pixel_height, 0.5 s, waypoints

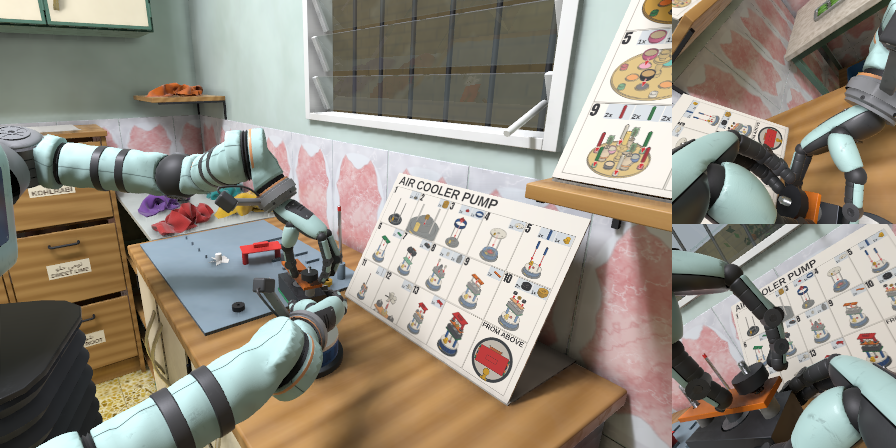R -44 332 615, -39 26 88, 91 0 40, 40, tips 12 14 105, 17 66 105, 3 66 105. L -43 283 610, 0 100 0, -96 0 28, 34, tips 12 -16 105, 18 -62 106, 3 -62 106. Base. Camera 464, 0 32 95, 100 1 0

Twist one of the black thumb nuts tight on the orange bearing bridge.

R309300131500500500485t503538486i500472492m500486497 L308272181500500500526t500513500i500486500m500487500 B500500500
